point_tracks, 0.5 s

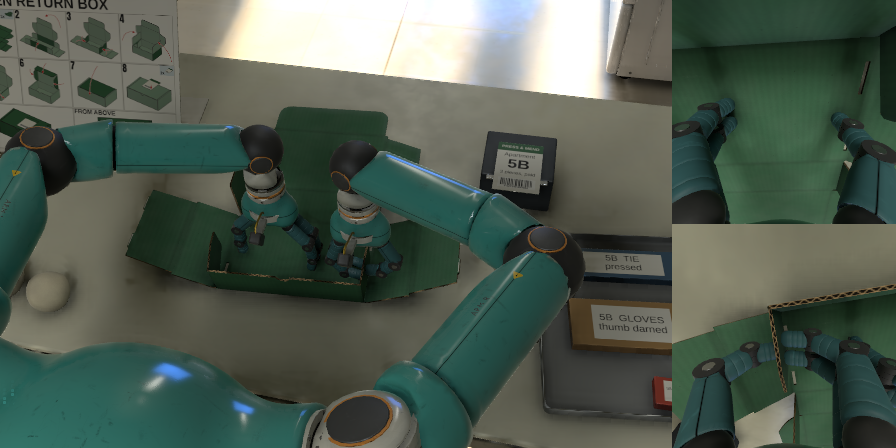R 44 78 1290, 7 66 74, -96 -15 23, 0, tips 0 -10 128, 12 4 130, -12 6 131. L -97 46 1362, 6 66 75, -96 -16 22, 107, tips 0 62 145, 12 -61 146, -12 -62 146. Base. Camera 1061, -6 -66 -75
0: (358.9, 221.6, 1.201)
1: (369.1, 273.3, 1.288)
2: (356.8, 271.2, 1.293)
3: (0.000, -0.010, 0.128)
4: (0.012, 0.004, 0.130)
5: (-0.012, 0.006, 0.131)
10: (267.8, 202.0, 1.272)
11: (241.2, 244.7, 1.376)
12: (313.3, 257.2, 1.348)
13: (0.000, 0.062, 0.145)
14: (0.012, -0.061, 0.146)
15: (-0.012, -0.062, 0.146)
base: (0.000, 0.000, 0.000)

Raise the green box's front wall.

0: (362.6, 210.9, 1.242)
1: (369.4, 275.4, 1.305)
2: (357.3, 273.6, 1.310)
3: (0.000, -0.002, 0.124)
4: (0.012, 0.000, 0.128)
5: (-0.012, -0.003, 0.125)
10: (266.8, 208.1, 1.281)
11: (244.9, 251.6, 1.383)
12: (308.1, 262.6, 1.357)
13: (0.000, 0.057, 0.147)
14: (0.012, -0.058, 0.147)
15: (-0.012, -0.056, 0.147)
